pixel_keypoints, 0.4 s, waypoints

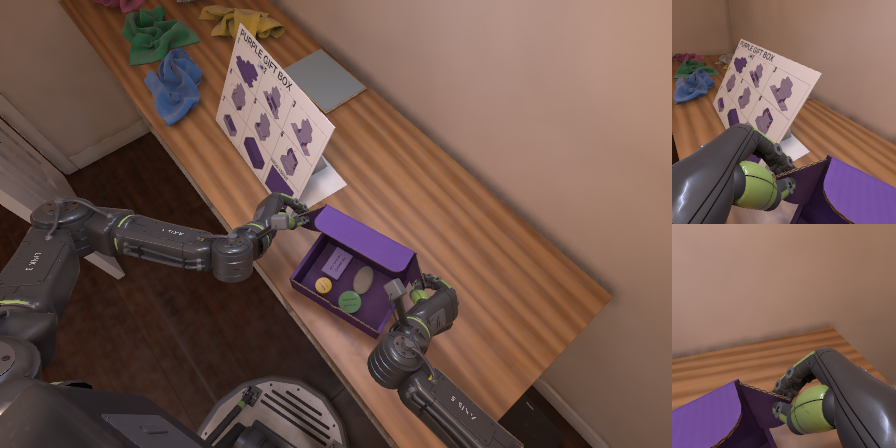R 171 116 756, -8 -27 96, 98 -18 4, 0, tips 15 41 124, 24 53 125, 6 54 125, -10 41 57, -21 40 52. L -69 -17 822, 63 13 76, 29 87 -39, 0, tips 15 -41 124, 24 -53 126, 7 -54 125, -10 -41 57, -21 -41 52. Base. Camera 1666, 0 -45 -89

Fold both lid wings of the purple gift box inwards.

R581628506565584506575583504t503518493i497490496m499492496r500502499l500501499 L434500479477509487472494490t502483493i497511496m499507497r500499499l500500500 B500500500
